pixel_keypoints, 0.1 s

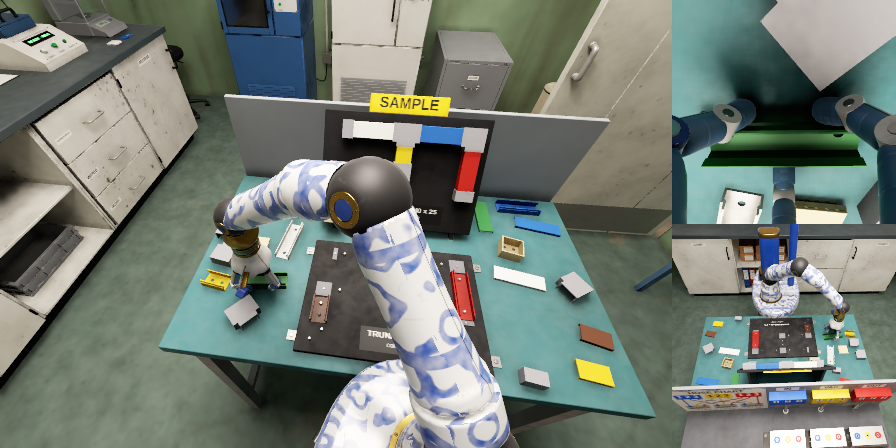R -190 147 764, 1 65 76, -86 -38 34, 49, tips 0 -31 146, 28 15 146, -31 18 147. Base. Camera 1553, 0 -66 -76

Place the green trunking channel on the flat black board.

R413539484432588489415573483t500504499i493501499m510493497
